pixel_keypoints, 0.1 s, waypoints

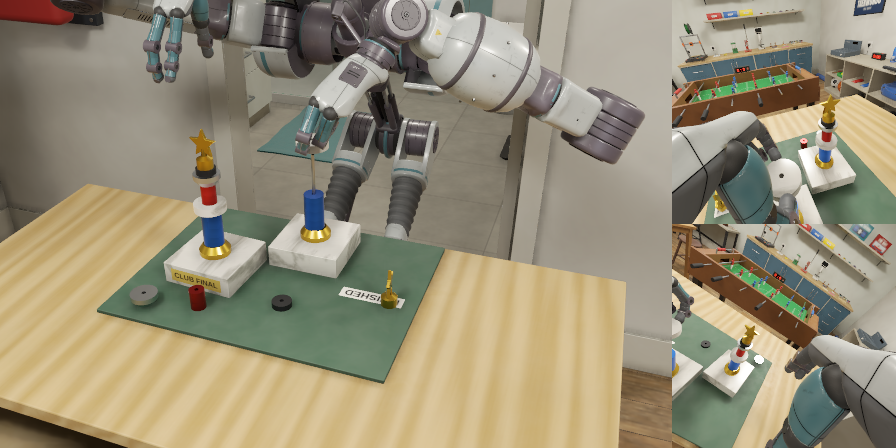R -270 -297 1286, 1 86 51, -36 48 -80, 119, tips 21 -14 152, 30 130 154, 6 130 155. L -40 -134 1201, -37 71 60, 37 -48 80, 31, tips 24 -23 136, 24 -93 137, 9 -55 79. Camera 1558, -1 -86 -51

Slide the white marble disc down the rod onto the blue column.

R343155500 L501301504479382498472394508t500494499i501505499m500501501
